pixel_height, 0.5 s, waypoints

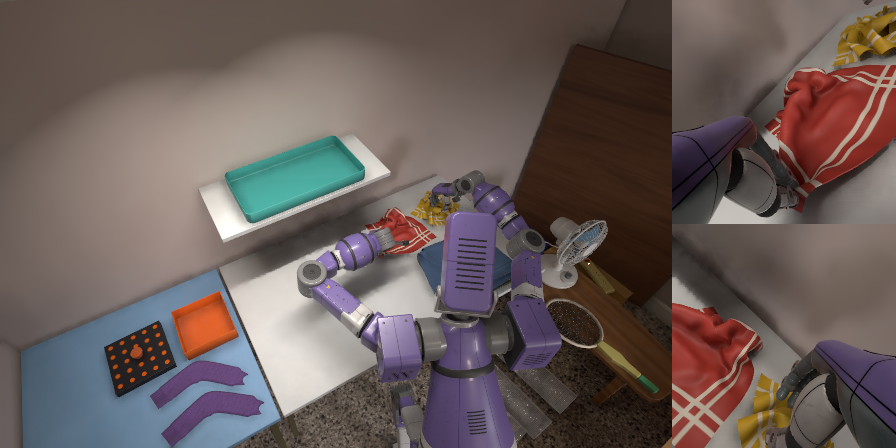R 377 1216 1190, 0 100 0, -67 0 74, 31, tips 15 24 124, 21 70 126, 4 70 125, -12 71 122. L 128 1280 1017, 0 100 0, 13 0 -99, 0, tips 15 -38 125, 21 -50 126, 4 -47 125, -13 -47 122. Base. Camera 1329, -3 74 67, 100 3 0

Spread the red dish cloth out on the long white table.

R431218084500478500502t500500500i500500499m500500500r500501500 L379250048t505460477i497525487m501512494 B500500500
